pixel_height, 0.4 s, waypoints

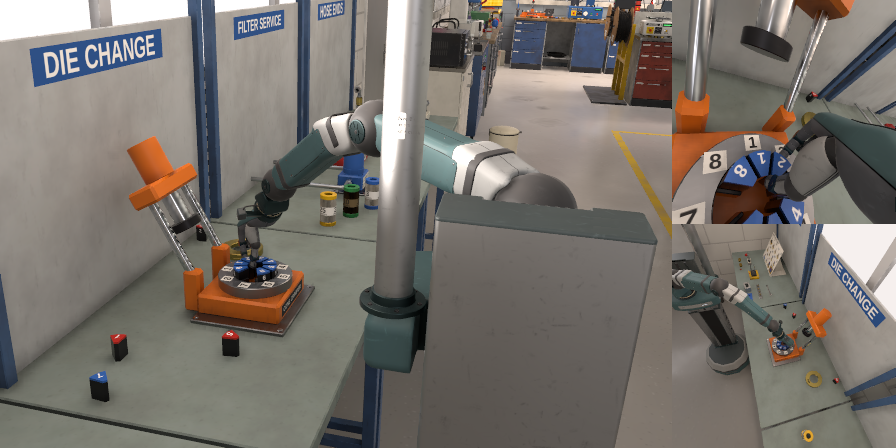R -190 650 1470, -4 99 -9, -51 6 86, 15, tips 15 25 124, 15 65 125, 7 45 63. Base. Camera 754, 1 35 94, 100 -3 0

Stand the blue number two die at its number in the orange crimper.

R248259104500500501502t500498500i500502500m500500500 B500500499
